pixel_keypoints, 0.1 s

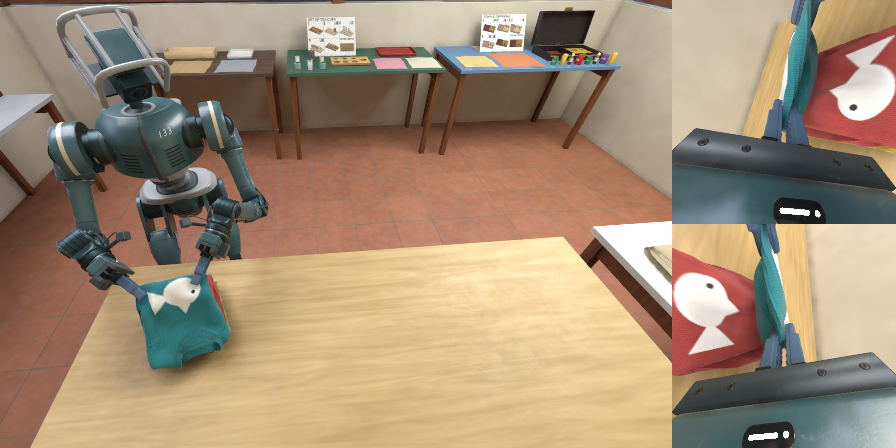R -487 178 774, 79 61 -1, 20 -28 -94, 7. L -364 148 808, -27 91 -32, -20 27 94, 7. Base. Camera 842, 1 -72 -70

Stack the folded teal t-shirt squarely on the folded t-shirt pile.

R274559529311602522308601532 L380520528363581521362580531 B500500500
